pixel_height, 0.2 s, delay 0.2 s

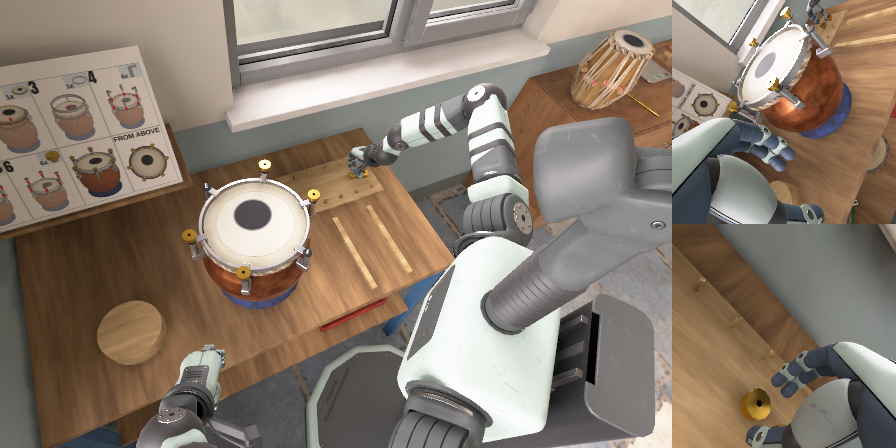R 187 959 835, -1 100 -1, -39 0 92, 38, tips 12 14 105, 19 64 106, 5 64 105, -8 34 56. L -105 689 132, 3 100 0, 9 0 -100, 43, tips 13 -12 105, 20 -67 105, 5 -67 105, -8 -34 55. Base. Camera 1012, 11 83 54, 99 -13 0

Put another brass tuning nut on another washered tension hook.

R353170045501515500499t500501500i500500500m500500500r500500500 L214381322500500500499t500500500i500500500m500499500r500500500 B500500500
